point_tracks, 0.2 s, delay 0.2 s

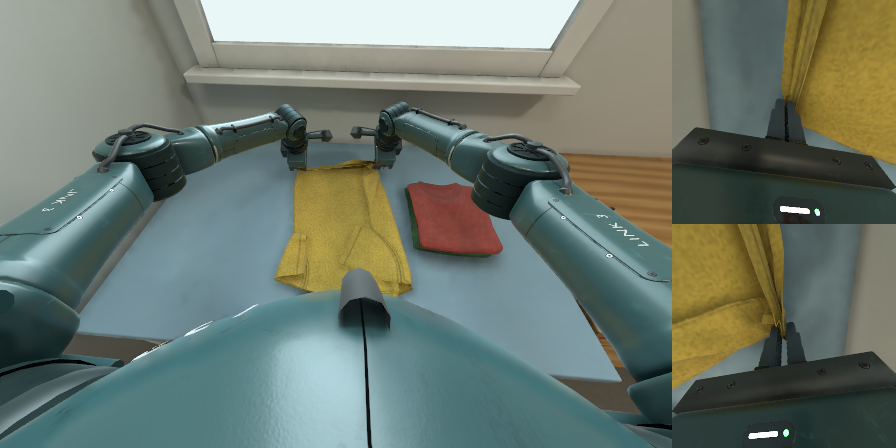R 133 -194 719, -2 22 97, 0 -97 22, 9. L -108 -188 723, 0 22 97, 0 97 -22, 2. Base. Head 5 52. Camera 477, 0 -62 -79
0: (385.4, 140.9, 0.602)
1: (376.7, 166.8, 0.716)
2: (376.4, 158.6, 0.722)
10: (295.4, 143.5, 0.606)
11: (301.5, 167.8, 0.721)
12: (301.8, 161.6, 0.726)
base: (0.000, 0.000, 0.000)
head: (0.088, 0.907)

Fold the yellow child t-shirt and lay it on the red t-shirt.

0: (385.5, 139.6, 0.603)
1: (376.8, 166.9, 0.716)
2: (376.3, 155.3, 0.724)
10: (295.4, 143.5, 0.606)
11: (301.5, 167.5, 0.721)
12: (301.7, 161.9, 0.726)
